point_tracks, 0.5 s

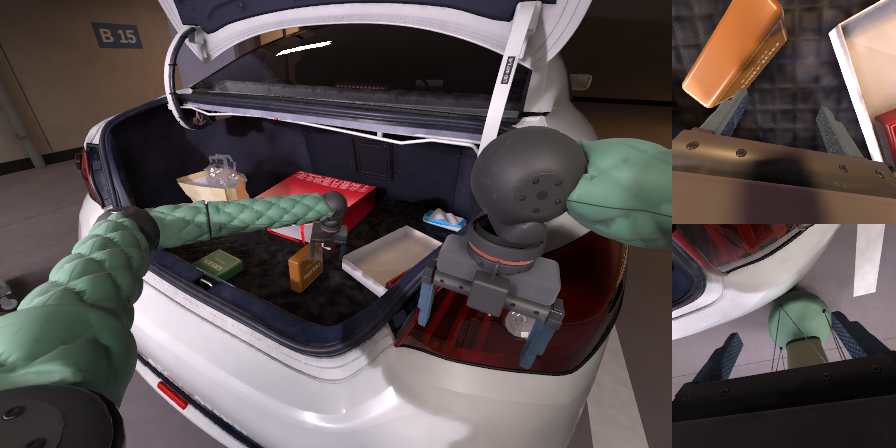R 172 138 370, 0 87 50, 86 25 -45, 110. L -30 104 1000, -10 75 65, 99 10 3, 86. Camera 744, 0 -87 -50
0: (497.1, 255.0, 0.311)
1: (420.4, 312.3, 0.399)
2: (530.9, 356.1, 0.341)
10: (329.1, 227.2, 0.922)
11: (341.5, 255.0, 1.001)
12: (310.5, 251.9, 0.998)

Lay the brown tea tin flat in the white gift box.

0: (497.0, 254.9, 0.311)
1: (420.4, 312.3, 0.399)
2: (530.9, 356.1, 0.341)
10: (305.9, 211.9, 0.964)
11: (320.2, 246.5, 1.003)
12: (295.1, 237.7, 1.048)
